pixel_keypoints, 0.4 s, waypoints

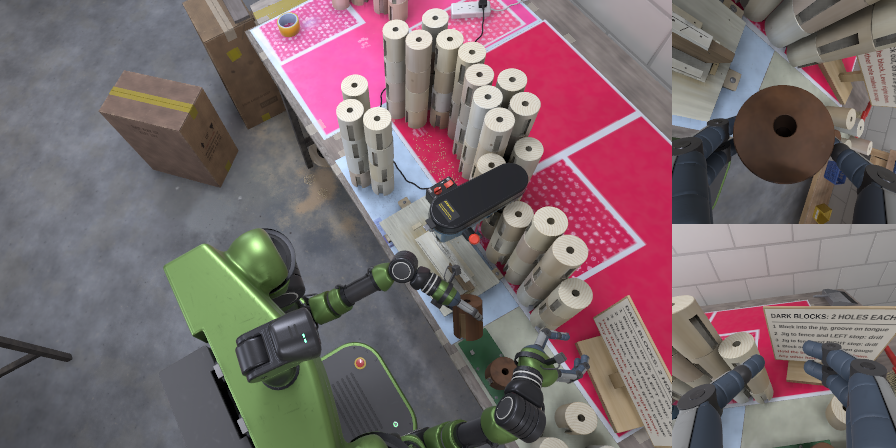R 534 284 1107, 87 -21 44, 41 81 -42, 40, tips 0 -29 145, 12 28 147, -12 28 146. L 367 243 1377, 67 50 55, 50 24 -83, 74, tips 0 45 145, 12 -46 147, -12 -46 146. Base. Camera 2319, -13 -40 -91

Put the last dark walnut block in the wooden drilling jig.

R657681599667627608689652612t500500500i500500499m500500500 L562543566597575565575579548t500467493i500527496m500528496 B500500500
